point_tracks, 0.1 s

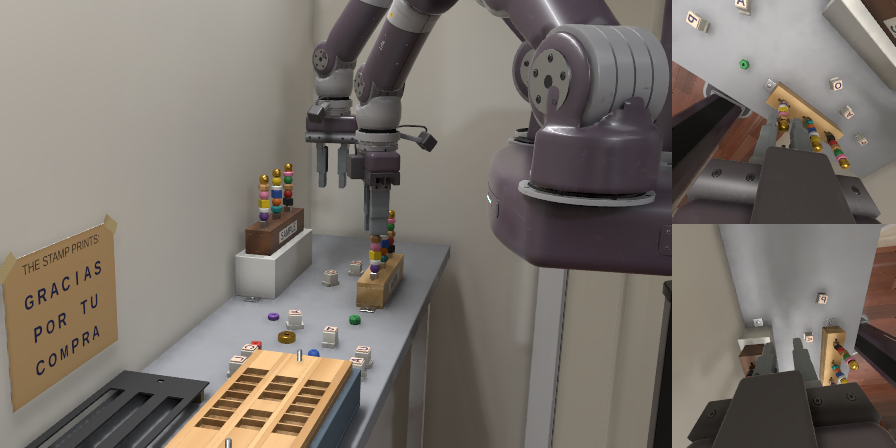R -6 -81 1477, -1 97 23, 99 5 -15, 26. L 64 2 1266, -1 97 24, -21 -23 95, 22. Base. Camera 424, 2 -97 -23
0: (332.5, 115.3, 1.450)
1: (319.4, 179.0, 1.481)
2: (343.8, 180.1, 1.474)
10: (376.6, 149.9, 1.238)
11: (371.5, 221.1, 1.286)
12: (378.3, 227.2, 1.246)
base: (0.000, 0.000, 0.000)

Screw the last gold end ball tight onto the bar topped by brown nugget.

0: (332.5, 115.3, 1.450)
1: (319.4, 179.1, 1.481)
2: (343.8, 180.2, 1.474)
10: (376.4, 149.9, 1.237)
11: (365.7, 221.7, 1.281)
12: (383.9, 226.6, 1.251)
